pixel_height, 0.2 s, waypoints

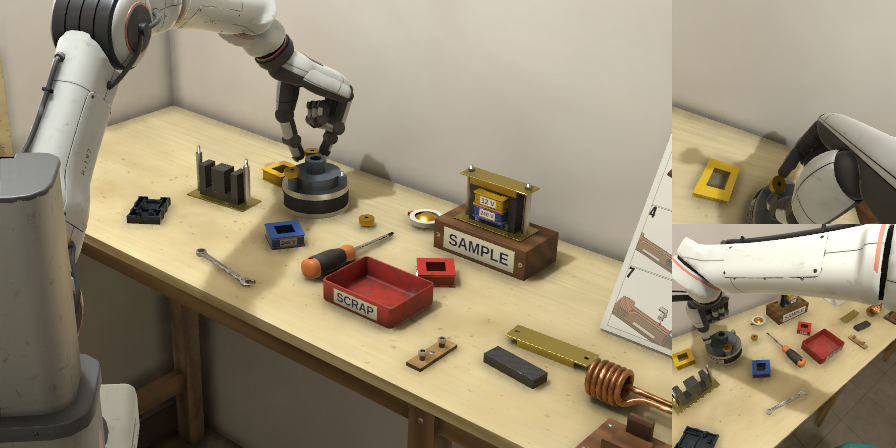R -37 711 1780, -2 100 2, 87 1 49, 15, tips 21 41 176, 21 92 178, 10 62 90, -14 59 81, -31 59 73. Base. Camera 799, 0 43 90, 100 -1 0

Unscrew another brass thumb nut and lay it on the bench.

R311146087498560499502t499498500i499502500m499499510r500498510l501496509 B500500500
